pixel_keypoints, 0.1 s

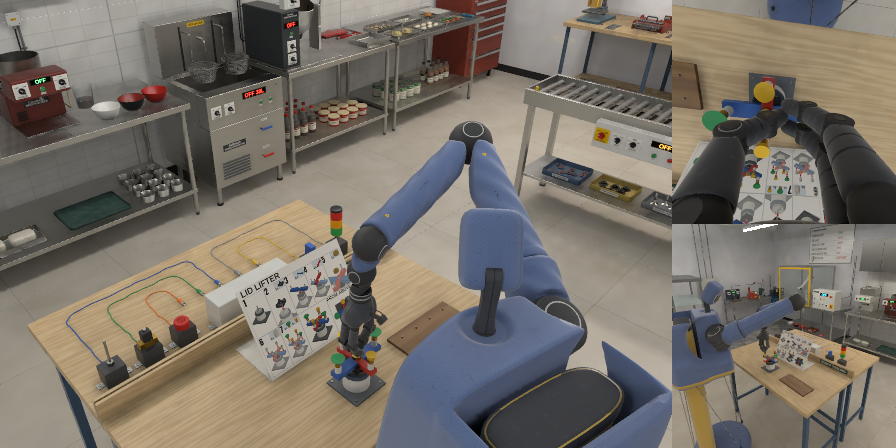R 62 345 1647, -1 85 53, -68 38 -63, 0, tips 0 -6 176, 15 6 178, -15 6 178. Base. Camera 1372, -1 -85 -53

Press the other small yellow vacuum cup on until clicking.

R534633504533679504529685504t500501499i500498499m500499499 B500500500
